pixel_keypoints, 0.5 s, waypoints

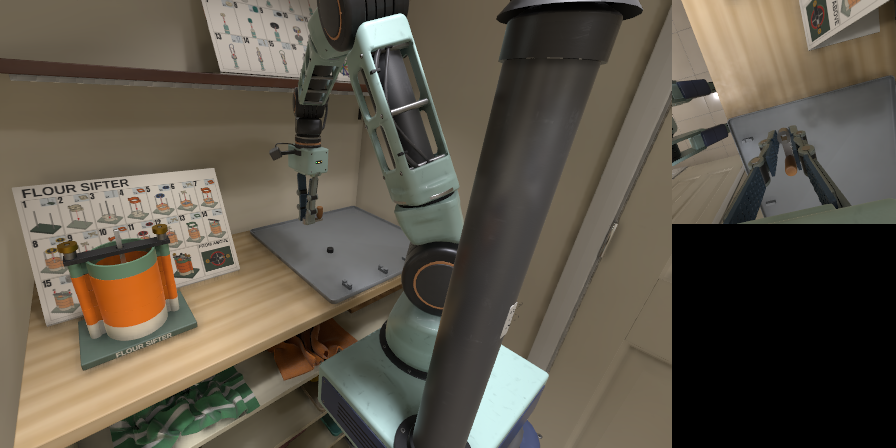R -78 -25 839, -5 91 40, -62 -35 70, 20. Base. Camera 499, 6 -91 -40

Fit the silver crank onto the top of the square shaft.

R397395324402476340399472328 B500500500
